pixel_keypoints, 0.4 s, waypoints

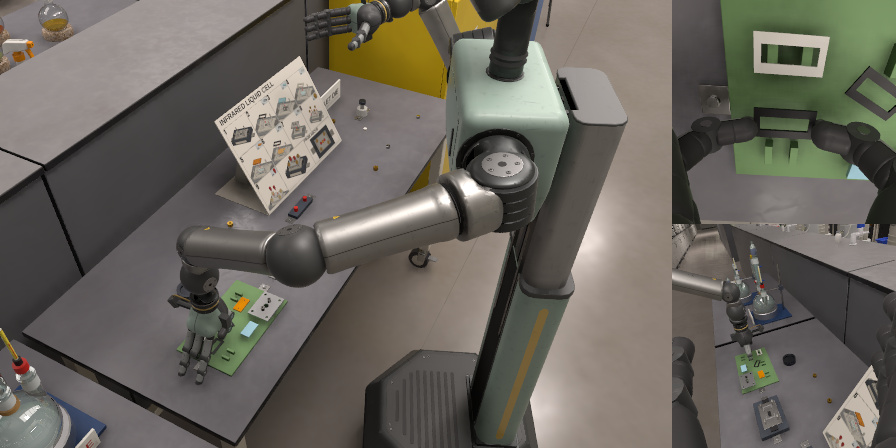R -11 -447 1454, -72 51 -46, -69 -45 57, 126, tips 0 -75 145, 23 74 147, 0 74 147, -23 74 147. L -271 274 1368, 0 74 67, 46 -59 66, 34, tips 0 27 129, 23 -88 140, 0 -25 130, -23 -88 140. Base. Camera 1146, 0 -74 -67

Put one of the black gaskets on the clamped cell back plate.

R529192500516232500474207500 L382628484394671482384691488t500497499i500496497m500505498r500496497 B499500500
